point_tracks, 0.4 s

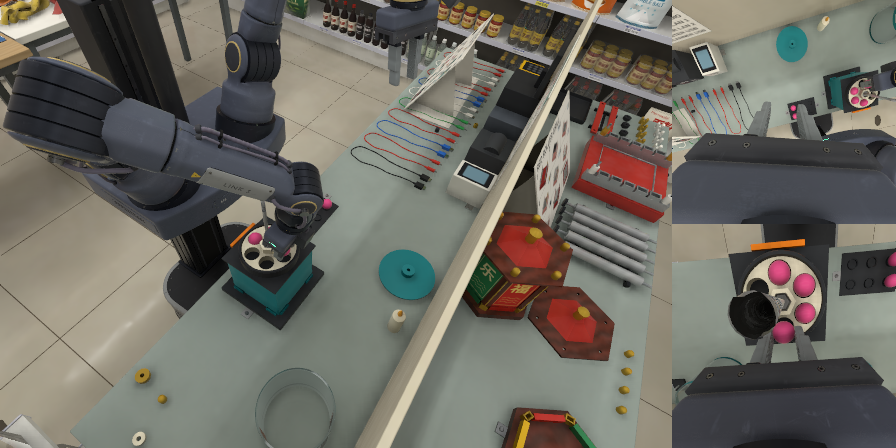R -110 52 779, -24 49 84, 54 -66 53, 30. L 132 -291 709, 6 72 69, -80 45 -40, 37. Base. Camera 865, 7 -60 -80
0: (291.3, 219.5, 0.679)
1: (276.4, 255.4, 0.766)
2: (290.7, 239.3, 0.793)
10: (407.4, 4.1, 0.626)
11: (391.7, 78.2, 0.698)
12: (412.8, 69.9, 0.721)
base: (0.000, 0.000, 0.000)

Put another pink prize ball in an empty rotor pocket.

0: (291.2, 225.8, 0.695)
1: (280.9, 255.5, 0.790)
2: (286.5, 249.1, 0.801)
10: (407.2, 4.0, 0.626)
11: (391.6, 78.2, 0.698)
12: (412.7, 69.8, 0.721)
